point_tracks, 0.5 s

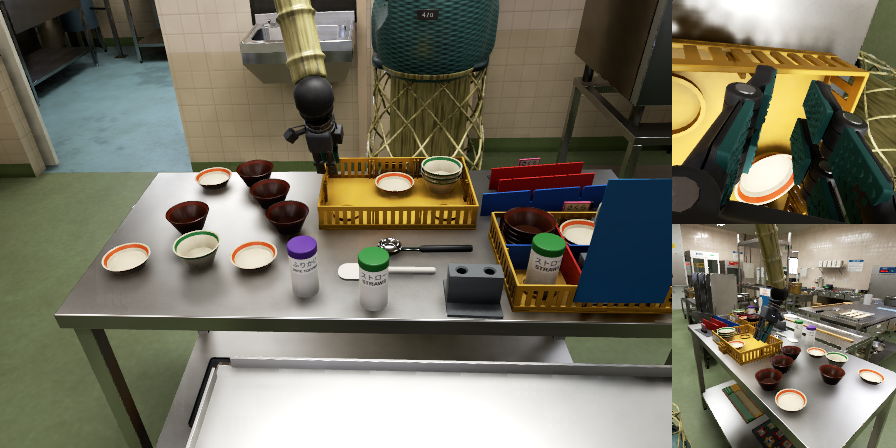R -21 -154 1277, 11 50 86, 14 -86 49, 23. Base. Camera 697, -4 -83 -56
0: (320.0, 130.0, 1.174)
1: (325.4, 168.7, 1.266)
2: (327.9, 154.7, 1.287)
base: (0.000, 0.000, 0.000)

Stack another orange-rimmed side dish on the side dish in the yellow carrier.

0: (269.2, 134.5, 1.187)
1: (277.6, 171.1, 1.282)
2: (280.3, 156.9, 1.302)
